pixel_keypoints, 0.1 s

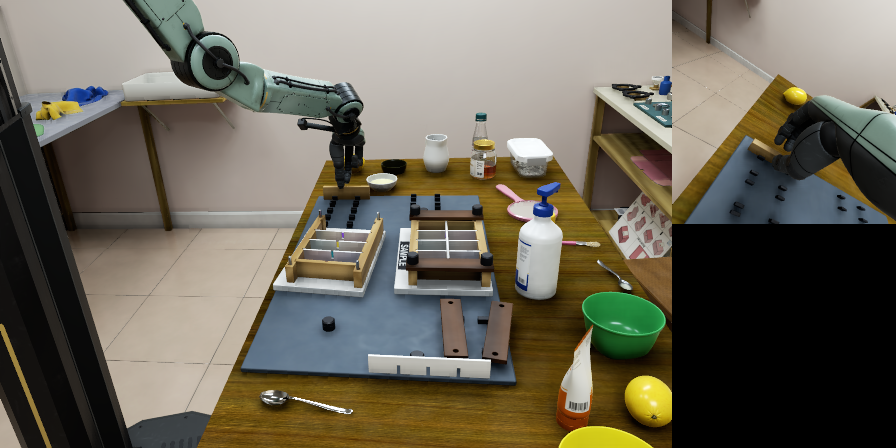R 15 -117 1438, -1 90 44, 16 -44 89, 16, tips 19 38 149, 31 74 150, 8 74 150, -13 49 79. Base. Camera 577, -7 -90 -43

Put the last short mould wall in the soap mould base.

R506372504504442504506434504t500500500m500500500r500500500 B500500500
